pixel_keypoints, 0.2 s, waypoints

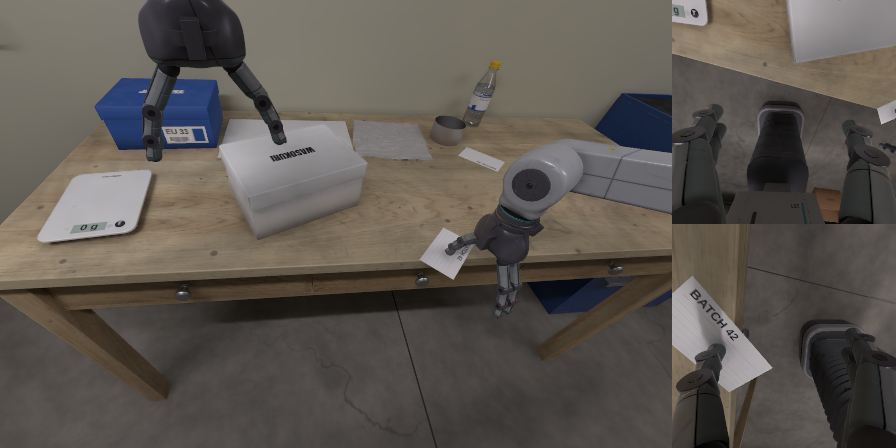R 274 104 564, -6 73 68, 37 65 -66, 126, tips 0 -75 145, 12 74 147, -12 74 147. L -148 -107 362, -8 71 70, 95 -17 28, 126, tips 0 75 145, 12 -74 147, -12 -74 147. Camera 468, 7 -70 -71

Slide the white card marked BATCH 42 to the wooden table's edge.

R667509489617537487666618492t500509501i500492500m500492500 L357203499441365499319380499
